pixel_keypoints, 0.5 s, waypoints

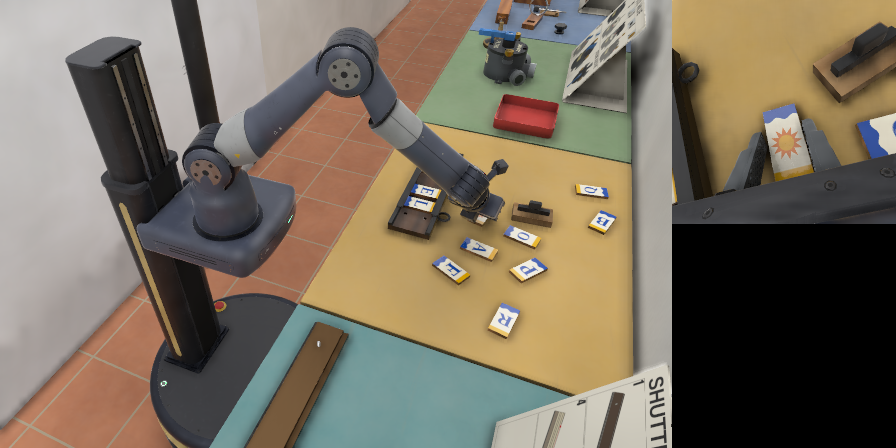R 349 -32 1198, 40 21 89, 80 39 -45, 41. Base. Camera 795, -1 -75 -67

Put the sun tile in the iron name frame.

R637456496636469493654480499
